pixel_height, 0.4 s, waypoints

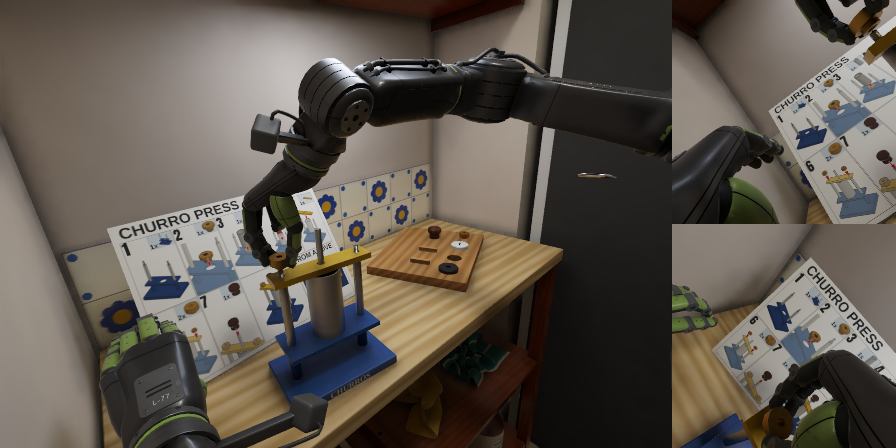R -97 178 403, 0 100 0, -88 0 48, 22, tips 16 26 124, 24 63 125, 6 64 125, -10 43 56, -22 42 51. L -220 277 301, -44 64 63, 37 77 -52, 96, tips 15 12 123, 21 -106 124, 4 -106 125, -13 -107 122, -28 -104 102. Base. Camera 407, -3 32 95, 100 9 0

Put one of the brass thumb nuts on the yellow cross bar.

R278261221500500500485t502519495i498491497m500493498r500500500l500500500 L174373131m500500500 B500500500
